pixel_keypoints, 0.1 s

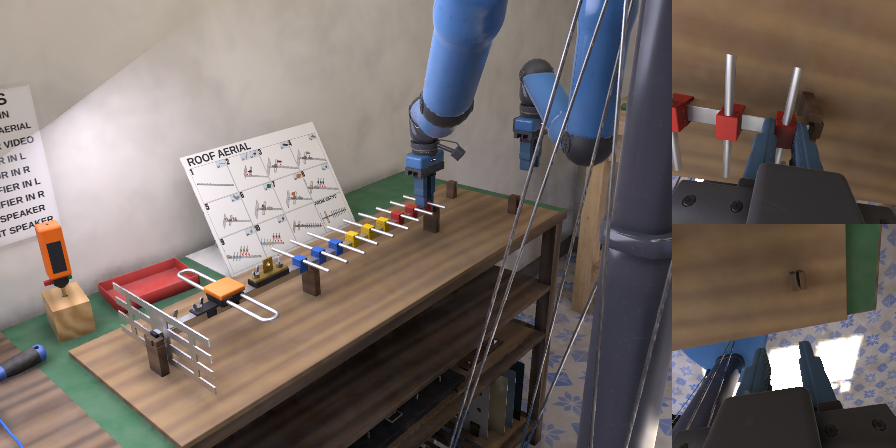R 492 -154 1608, 5 92 38, 70 -30 65, 31. L 221 -60 1581, 5 92 38, 70 -31 65, 19. Base. Camera 666, -4 -92 -38

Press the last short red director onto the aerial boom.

R695339501686412501696405501 L587393501590460497584464505 B500500500
